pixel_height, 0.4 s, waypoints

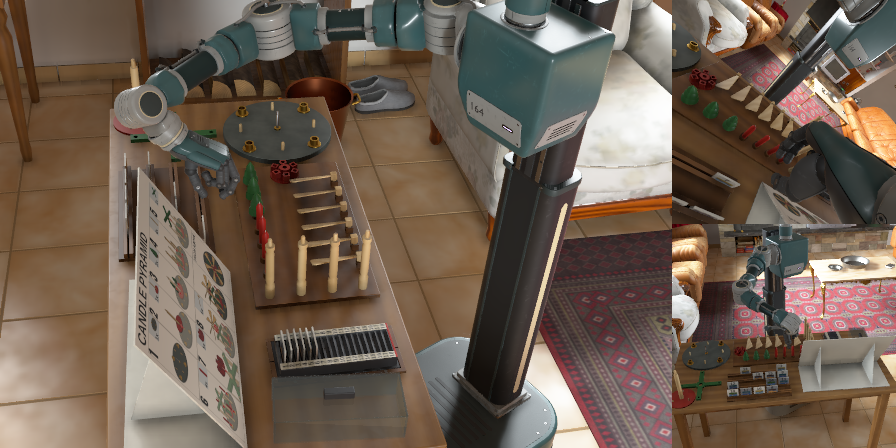R -182 990 1306, 7 100 -6, 99 -6 15, 21, tips 15 29 124, 23 64 125, 6 64 125, -10 40 66, -21 39 60. Base. Camera 1155, 3 63 78, 100 -5 0

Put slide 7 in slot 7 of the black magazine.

R203206100500501500500t500499500i500500500m500500500r500500500l500500500 B500500500
